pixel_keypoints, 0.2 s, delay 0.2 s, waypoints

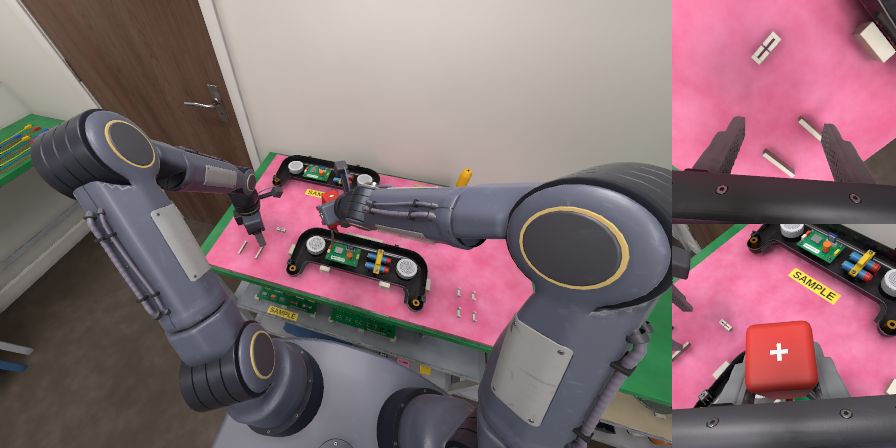R -14 -44 681, -32 -7 94, 89 -37 28, 42. L -240 29 799, 0 61 79, 37 74 -57, 69. Base. Camera 716, 0 -61 -79

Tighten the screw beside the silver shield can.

R511477513486482513503472509 L413475500 B500500500
